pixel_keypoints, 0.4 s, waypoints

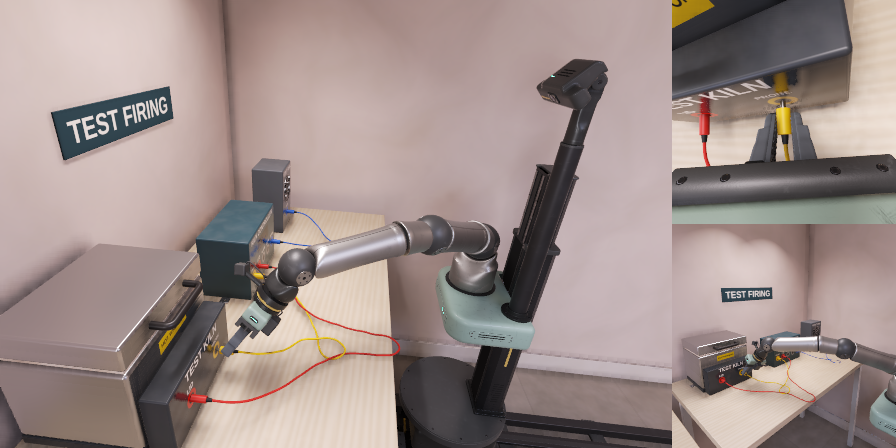R -220 257 793, -64 76 13, 7 -11 99, 14. Base. Camera 658, 6 -90 -44

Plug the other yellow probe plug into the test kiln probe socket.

R422619503384684511388678493 B500500500
